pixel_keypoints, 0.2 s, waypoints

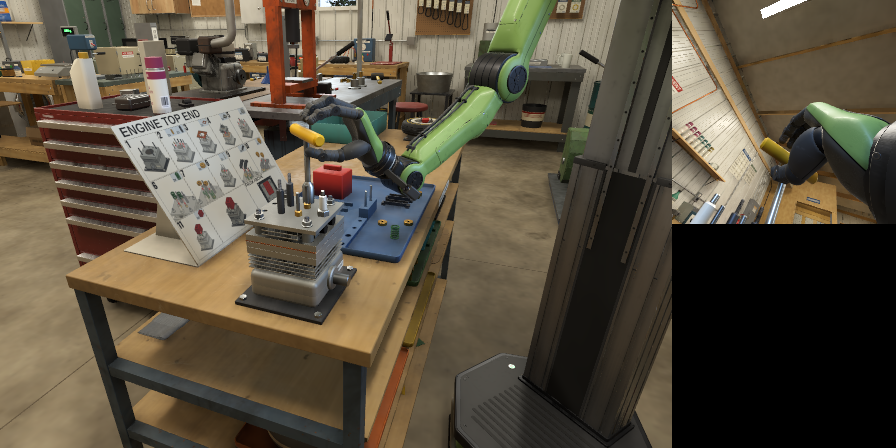R -37 -141 673, -89 20 -41, 2 -88 -47, 37, tips 15 21 124, 21 73 125, 4 73 125, -12 74 121. Base. Camera 1240, -1 -91 -42

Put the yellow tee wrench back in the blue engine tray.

R539357500476391497476347504t500506500i500496500m500496500r500496500 B499500500
